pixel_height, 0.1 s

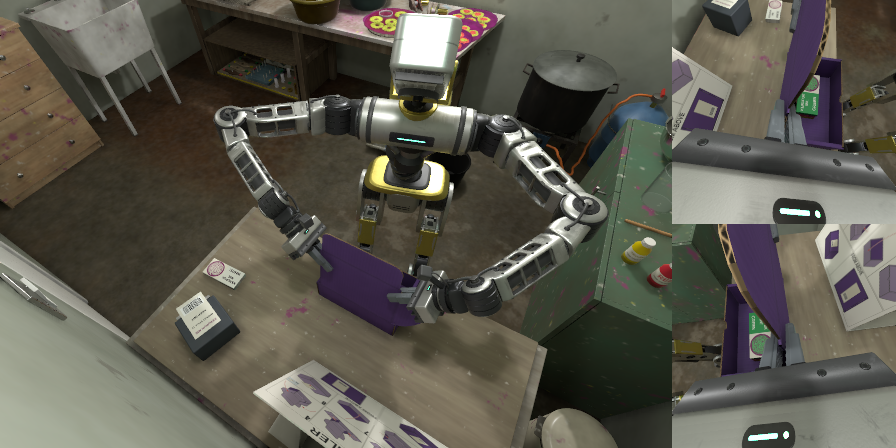R -53 773 448, 63 61 -49, -51 -15 -85, 7. L 101 757 352, -70 64 32, 52 16 84, 2. Base. Camera 969, -4 80 60, 100 5 0

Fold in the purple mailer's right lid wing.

R328264197500501500493 L393294212500500500498 B500500500
